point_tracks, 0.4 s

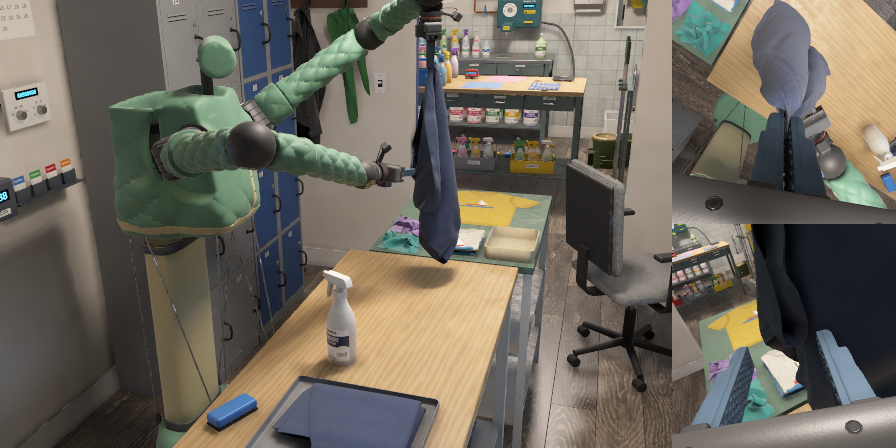R 214 -170 2232, 66 -11 75, 75 21 -63, 51. L 286 -489 2143, 3 94 35, 5 35 -94, 4. Base. Camera 1861, -3 -94 -35
0: (379.7, 171.5, 2.142)
1: (393.8, 167.5, 2.254)
2: (412.0, 171.1, 2.210)
10: (429.9, 21.0, 2.102)
11: (429.9, 62.4, 2.132)
12: (428.6, 61.4, 2.154)
base: (0.000, 0.000, 0.000)

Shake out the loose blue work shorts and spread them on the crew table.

0: (379.3, 171.9, 2.140)
1: (393.5, 167.9, 2.252)
2: (411.7, 171.5, 2.207)
10: (430.1, 20.8, 2.101)
11: (430.0, 62.2, 2.134)
12: (428.9, 61.4, 2.152)
